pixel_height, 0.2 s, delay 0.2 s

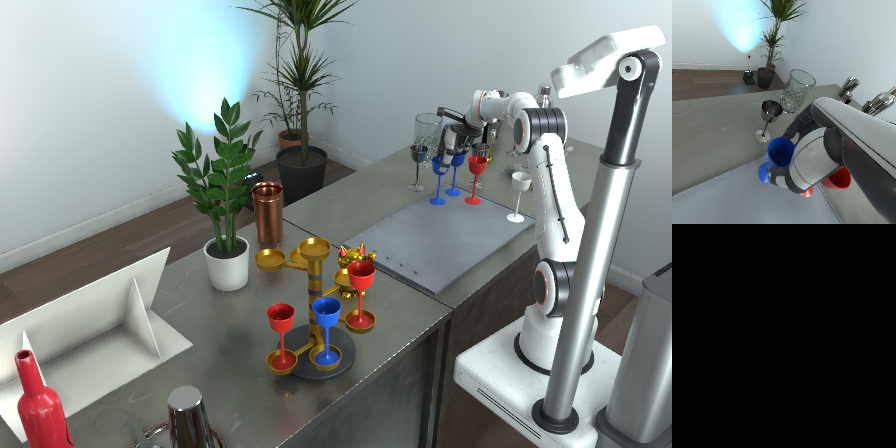R 338 966 1934, -26 96 0, 3 1 100, 31, tips 21 30 177, 22 102 178, 9 62 105, -14 57 94, -31 56 84. Base. Camera 1115, 0 53 85, 100 0 0

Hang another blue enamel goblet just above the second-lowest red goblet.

R440162150500500500483t500510498i500492498m500500494r500500495l501501495 B500500500
